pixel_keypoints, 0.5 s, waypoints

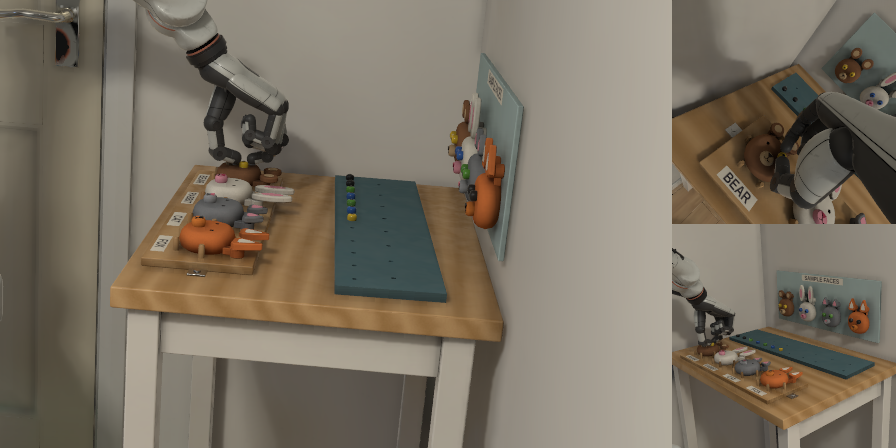R -148 -93 1818, -12 95 30, 96 2 29, 0, tips 24 50 155, 26 80 157, 9 63 97, -14 58 86, -31 57 79. Base. Camera 460, 8 -96 -28

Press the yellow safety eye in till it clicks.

R413296500401406499417405500t500499500i499505500m500499505r500500505l501499505 B500500500
